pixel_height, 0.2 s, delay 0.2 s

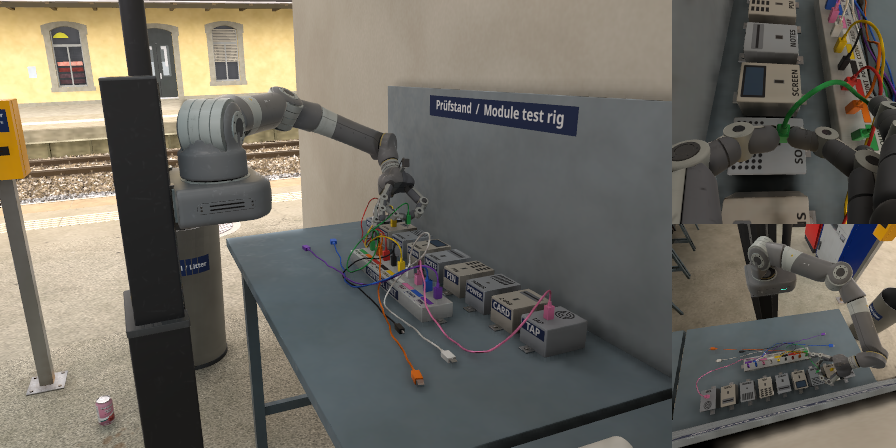R 200 440 1532, 20 67 -72, -95 -4 -30, 6, tips 0 -17 156, 30 94 177, 0 13 160, -30 95 176. Base. Camera 554, -1 28 96, 100 3 0

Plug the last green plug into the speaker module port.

R407222100501500500494t500514492i500493502m500474483r500493503 B500500500
